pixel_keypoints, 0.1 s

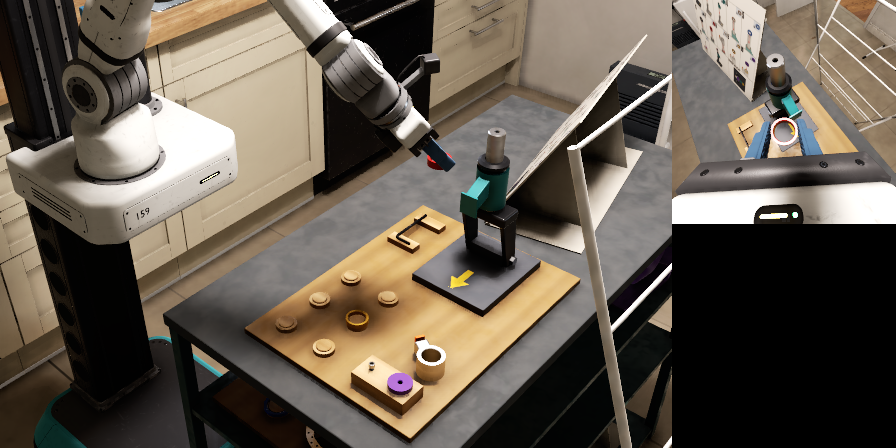R 163 -108 1345, 62 49 61, 34 54 -77, 36. Base. Camera 969, -2 -81 -58

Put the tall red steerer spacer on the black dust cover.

R585301498624361488631371509 B500500500
